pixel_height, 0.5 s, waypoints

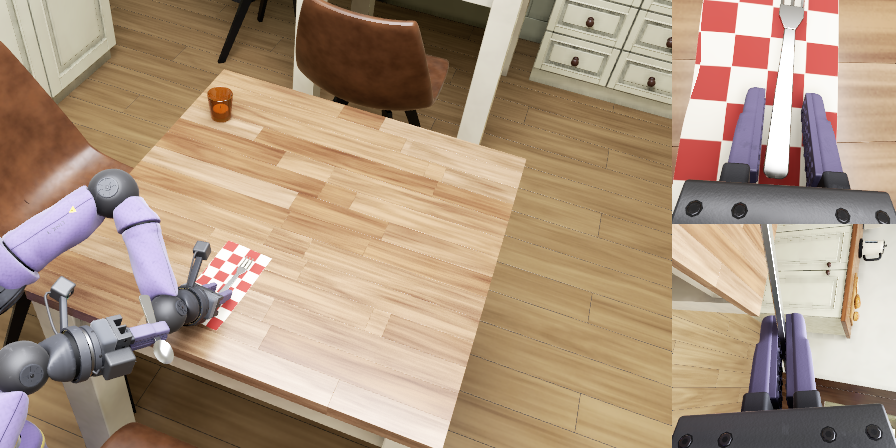R -174 798 548, 75 34 56, 31 -94 14, 3. L -132 1039 810, 37 57 73, 89 0 -45, 23. Camera 1056, 6 72 69, 100 -8 0

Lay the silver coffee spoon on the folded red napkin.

R157331258500500500498 L219290017500500500500
